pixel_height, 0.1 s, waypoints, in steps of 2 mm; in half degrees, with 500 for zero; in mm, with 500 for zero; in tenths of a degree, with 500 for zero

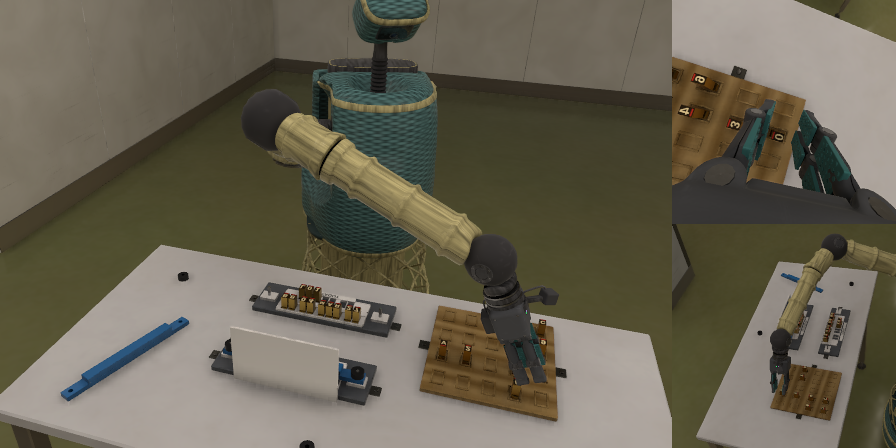R 365 737 807, 41 90 -12, -26 -1 -96, 34. Base. Camera 1703, 1 49 87, 100 -2 0

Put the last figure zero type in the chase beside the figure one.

R526372474500500500500 B500500500
